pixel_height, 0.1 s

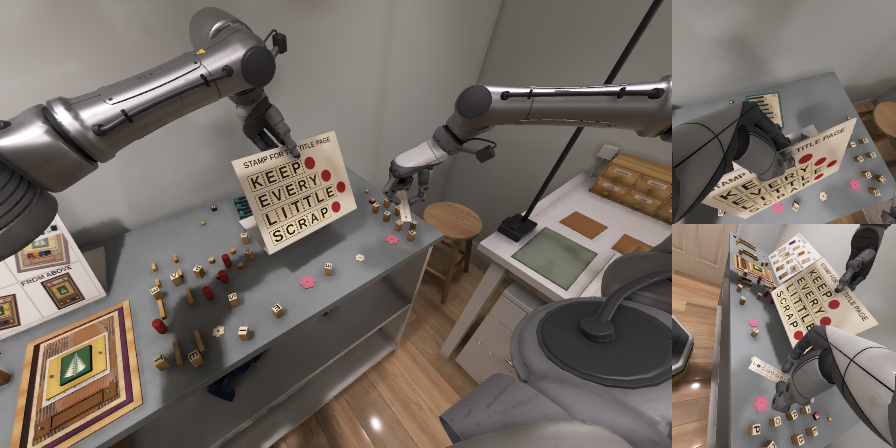R 158 380 501, 0 100 0, -100 0 4, 6, tips 17 35 122, 18 67 124, 7 48 71, -11 45 64. L -96 275 542, 59 80 -10, 54 -49 -68, 0, tips 17 -41 133, 24 -54 135, 6 -54 133, -11 -52 131. Base. Head -28 41. Camera 534, 0 66 75, 100 0 0

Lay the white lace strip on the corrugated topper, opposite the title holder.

R403202154500500500494t501505499i501495498m500500500r500500500 L291152259500500500500t494469485i496521488m499505496r500507497 B500500453 E499500
